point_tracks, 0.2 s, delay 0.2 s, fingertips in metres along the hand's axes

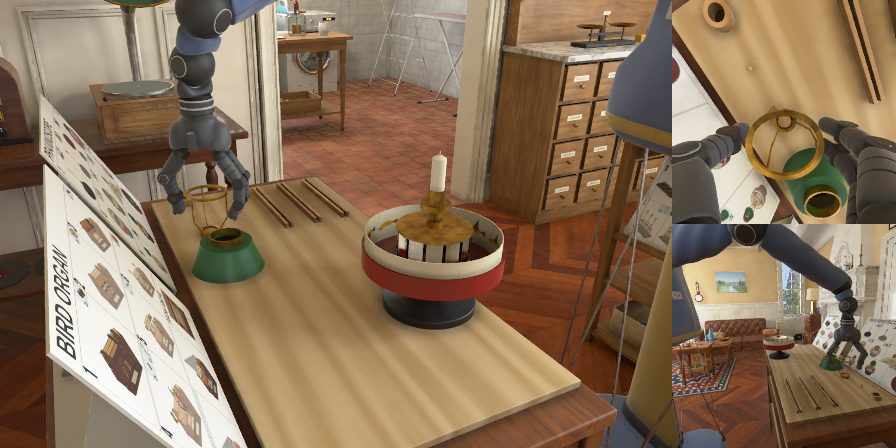R -247 -36 1076, 0 91 41, 100 4 -8, 88, tips 0 -56 177, 15 54 178, -15 54 178. Camera 493, 0 -91 -42
0: (199.8, 143.6, 1.027)
1: (178.6, 203.3, 1.081)
2: (233.6, 205.3, 1.072)
3 thumb: (0.000, -0.056, 0.177)
4 index: (0.015, 0.054, 0.178)
5 middle: (-0.015, 0.054, 0.178)

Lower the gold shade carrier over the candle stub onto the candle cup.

0: (200.4, 145.0, 1.028)
1: (179.4, 204.7, 1.082)
2: (233.6, 206.7, 1.073)
3 thumb: (0.000, -0.054, 0.177)
4 index: (0.015, 0.053, 0.178)
5 middle: (-0.015, 0.052, 0.178)
